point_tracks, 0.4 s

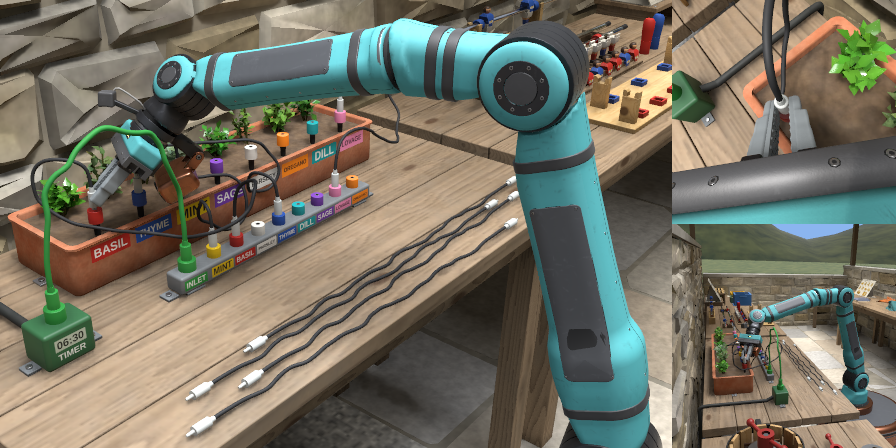R -380 -47 1342, -65 75 10, -37 -44 82, 12. Camera 1527, 1 -89 -46
0: (144.7, 136.6, 1.329)
1: (98.9, 197.9, 1.329)
2: (96.1, 189.7, 1.355)

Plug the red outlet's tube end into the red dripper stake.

0: (140.8, 150.3, 1.338)
1: (97.6, 211.3, 1.345)
2: (95.9, 206.1, 1.361)
